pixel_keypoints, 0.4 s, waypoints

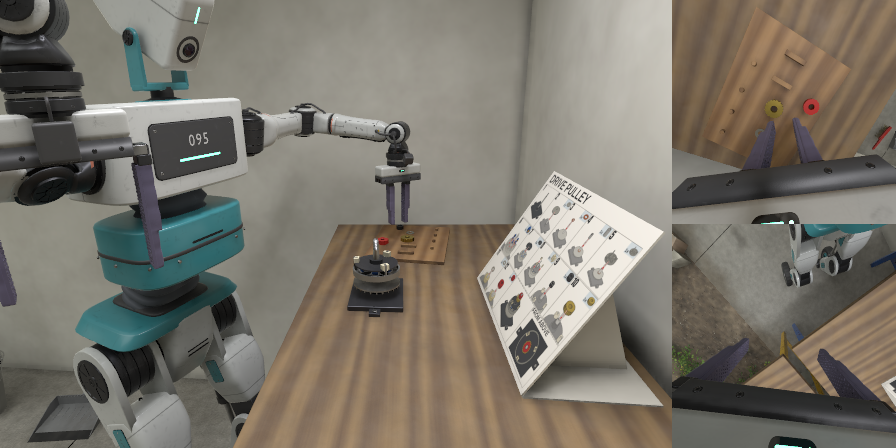R -267 52 454, 5 95 30, 82 -21 53, 128. L 190 -15 1292, 5 96 29, -94 14 -32, 33. Camera 1273, -5 -95 -30

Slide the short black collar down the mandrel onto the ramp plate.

R225405500167601500324546500 L562436578555491577569487576
